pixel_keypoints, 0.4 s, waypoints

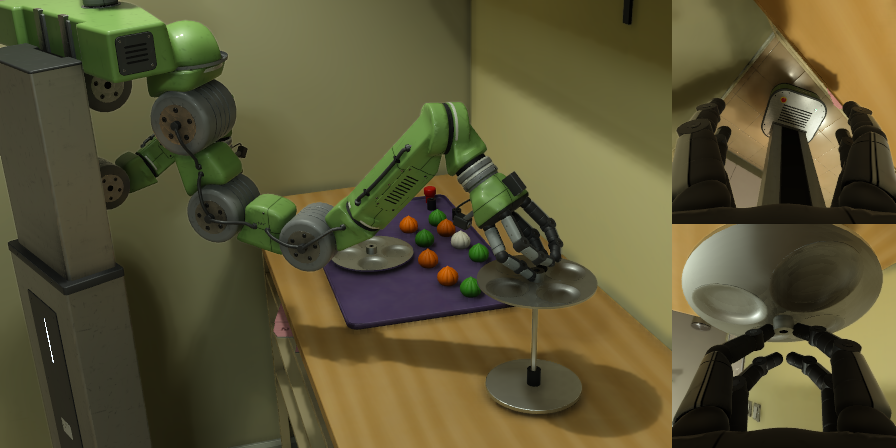R 309 58 1346, 57 81 -13, 63 -33 71, 18, tips 18 -17 146, 18 17 146, -18 10 144, -18 -9 144. L -256 -30 2106, 6 92 38, 83 17 -53, 126, tips 18 74 147, 18 -74 147, -18 -74 147, -18 74 147. Base. Camera 1663, -6 -92 -38

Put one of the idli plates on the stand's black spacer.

R657539525699638529706629521t500505498i500492497m500500500r500500500 L385407500414487500367472500 B500500500
